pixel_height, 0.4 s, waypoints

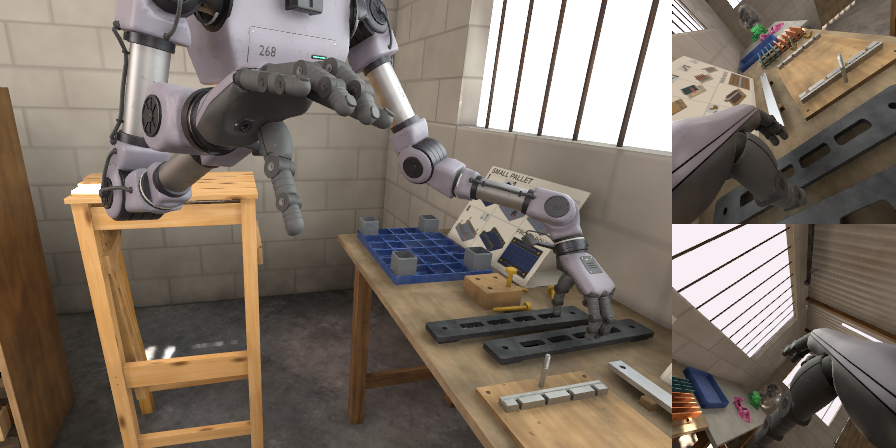R -5 56 308, 53 56 -63, 51 -81 -29, 96, tips 15 -12 123, 26 105 124, 5 106 125, -16 106 122, -40 102 103. L 506 422 705, 0 100 1, -29 -1 96, 72, tips 15 -3 124, 24 -90 126, 5 -91 125, -11 -40 66, -27 -38 59. Base. Camera 482, 1 31 95, 100 -3 0

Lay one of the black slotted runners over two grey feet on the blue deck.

R327172425500500500500t500500500i500500500m500500500r500500500l500500500 L574323053500502500501t500500500i500499500m500501500r500500500l500500500 B499500500
